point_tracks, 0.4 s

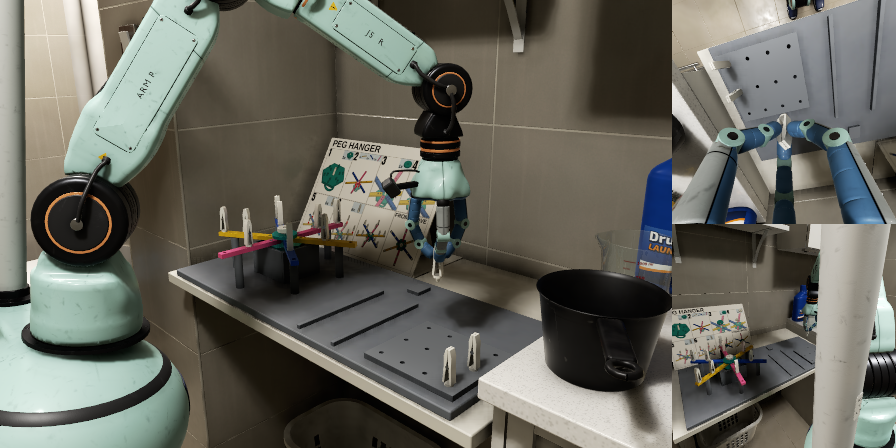R 162 43 903, 3 96 28, 4 -28 96, 10, tips 0 -12 146, 11 6 145, -12 7 146. Base. Camera 479, -2 -96 -28
0: (438.6, 175.8, 0.870)
1: (438.7, 253.2, 0.889)
2: (436.1, 247.1, 0.918)
3: (0.000, -0.012, 0.146)
4: (0.011, 0.006, 0.145)
5: (-0.012, 0.007, 0.146)
base: (0.000, 0.000, 0.000)

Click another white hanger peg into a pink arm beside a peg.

0: (368.8, 158.2, 0.929)
1: (371.4, 230.1, 0.954)
2: (367.1, 226.9, 0.973)
3: (0.000, 0.003, 0.138)
4: (-0.005, -0.003, 0.135)
5: (0.005, -0.005, 0.134)
